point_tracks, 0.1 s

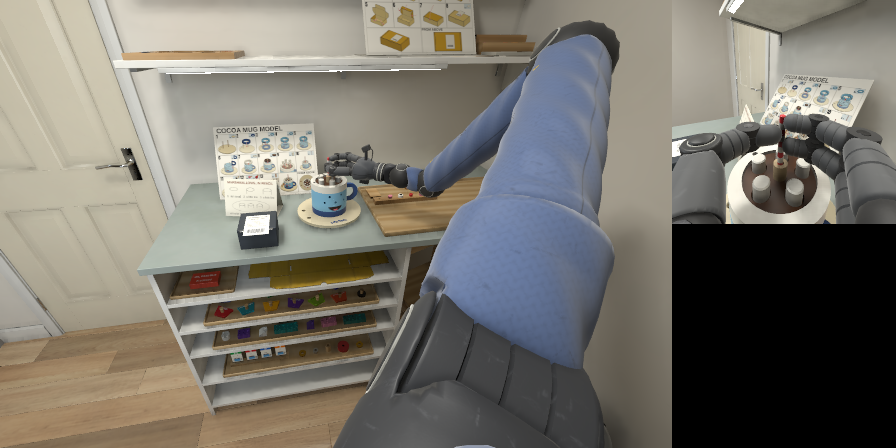R -25 -215 1017, -89 -24 40, 46 -47 75, 1, tips 0 -14 159, 15 9 160, -15 9 160. Base. Head -60 32. Camera 559, 0 -85 -53
0: (359.1, 167.6, 0.969)
1: (326.5, 163.0, 1.009)
2: (329.3, 161.3, 1.024)
3: (0.000, -0.014, 0.159)
4: (0.015, 0.009, 0.160)
5: (-0.015, 0.009, 0.160)
base: (0.000, 0.000, 0.000)
head: (-1.040, 0.553)

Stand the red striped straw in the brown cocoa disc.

0: (359.2, 167.6, 0.969)
1: (326.5, 163.0, 1.009)
2: (329.3, 161.3, 1.024)
3: (0.000, -0.013, 0.158)
4: (0.015, 0.008, 0.159)
5: (-0.015, 0.008, 0.160)
